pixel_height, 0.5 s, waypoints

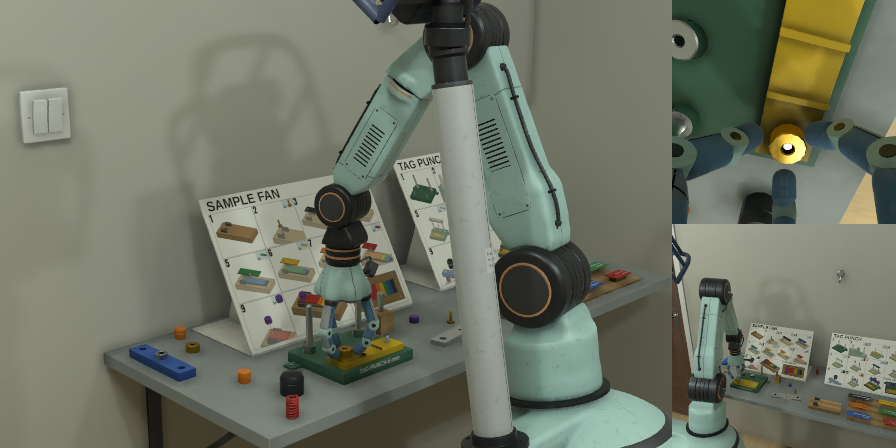R 9 632 1615, -1 100 0, 44 0 -90, 34, tips 0 -25 146, 22 12 147, -22 13 147. Base. Camera 685, 0 25 97, 100 0 0

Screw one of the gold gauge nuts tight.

R341347050500465500499i500500500m500500500 B500500500
